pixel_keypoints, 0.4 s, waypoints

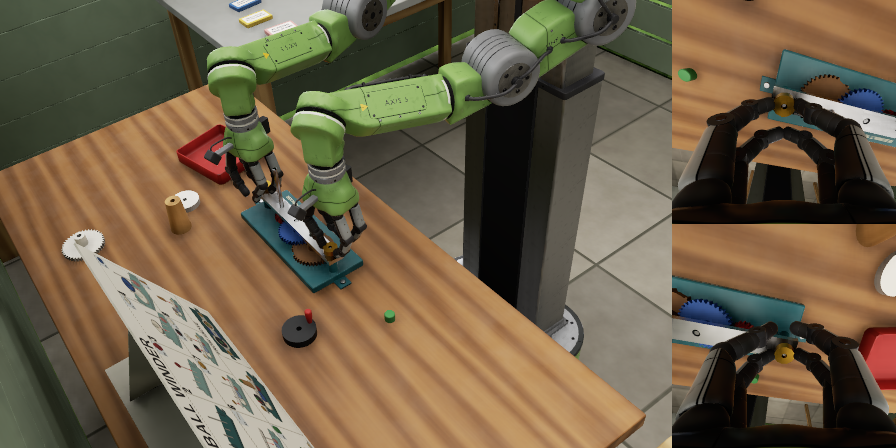R -150 -69 1386, 10 74 67, -74 -40 55, 13, tips 18 -14 147, 18 14 146, -18 18 148, -18 -18 148. L 1 29 1256, 10 74 67, -74 -40 55, 18, tips 18 17 147, 18 -17 146, -18 -6 142, -18 5 142. Base. Camera 1780, -10 -74 -67

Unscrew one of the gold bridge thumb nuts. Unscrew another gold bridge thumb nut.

R411370500432452497412440502t500491500i500509500m500502497r500498497 L492443501489516501509528501t500501500i500499500m500498500r500502500 B500500500
